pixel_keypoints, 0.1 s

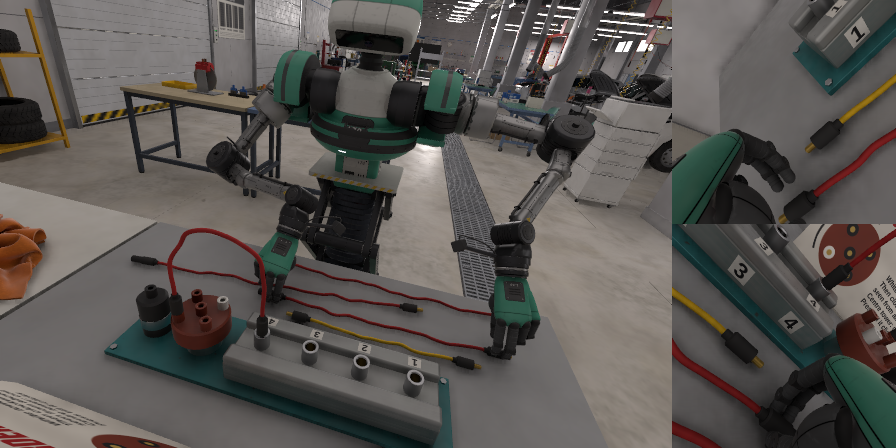R -138 158 736, -26 83 49, -23 44 -87, 12, tips 15 34 124, 24 61 125, 6 61 125, -10 43 56, -22 42 51. L 327 239 654, 4 90 44, 23 -44 87, 32, tips 15 -23 124, 24 -71 125, 7 -70 125, -10 -40 66, -21 -39 59. Base. Camera 523, 11 -87 -48

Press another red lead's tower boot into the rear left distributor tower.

R448542502440599496437607510t503530487i497485494m499486494r500500500l501499501 L667614512654668511658698512t500500500i500500500m500499500r500500500l500500500 B500500500
